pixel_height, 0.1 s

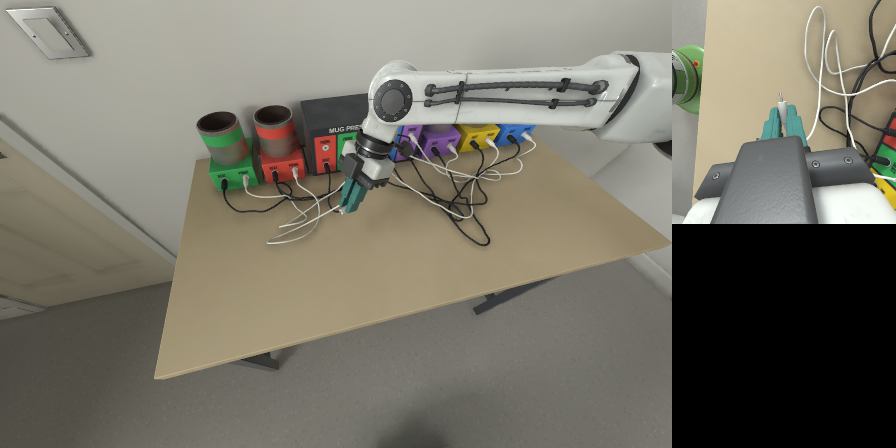R 28 370 319, -28 94 -21, -60 0 80, 12. Base. Head -14 54. Camera 498, 0 81 58, 100 0 0

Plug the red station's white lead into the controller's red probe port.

R346196129500535500489 B500500500 E499500
